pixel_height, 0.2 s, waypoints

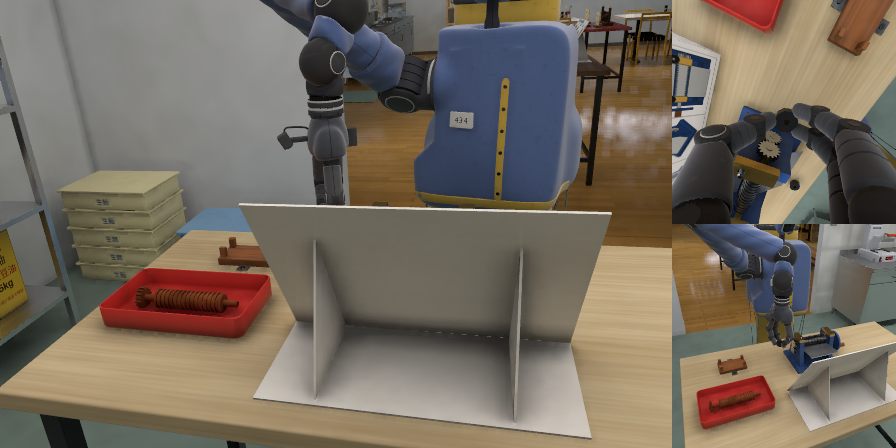R -30 360 935, -1 100 -2, -11 2 99, 19, tips 0 -21 175, 15 20 177, -15 21 178. Camera 492, -3 38 93, 100 7 0

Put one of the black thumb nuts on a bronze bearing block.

R333189178501455500485t500523490i500481493m500479492
